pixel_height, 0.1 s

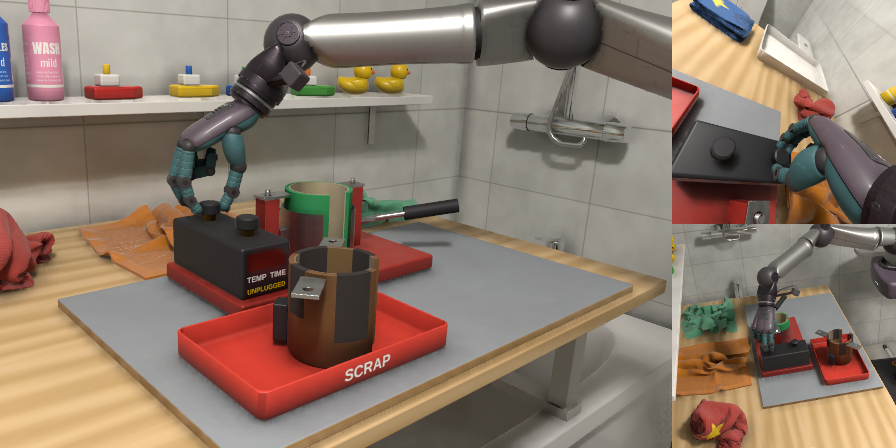R -158 198 809, 0 100 0, -93 0 -36, 22, tips 15 29 124, 23 67 125, 6 66 125, -10 40 63, -21 40 57. Camera 324, 1 26 96, 100 -4 0

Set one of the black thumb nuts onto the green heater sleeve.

R210186146500499500485t501515496i499491498m500492497r500500498l500500498
